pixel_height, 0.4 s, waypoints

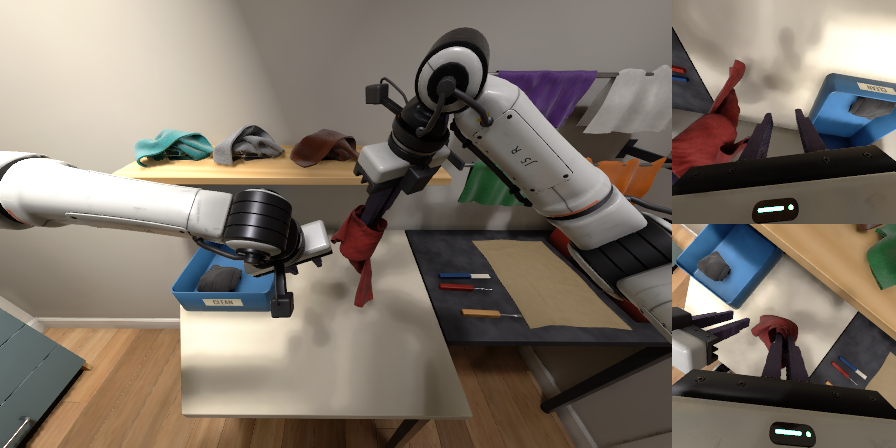R 69 258 354, -18 93 32, 87 0 50, 8. L -65 366 329, 7 84 53, -95 21 -22, 42. Base. Head 0 38. Camera 577, 0 61 79, 100 0 0

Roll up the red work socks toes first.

R370217317500510500499 L311260217521513517501
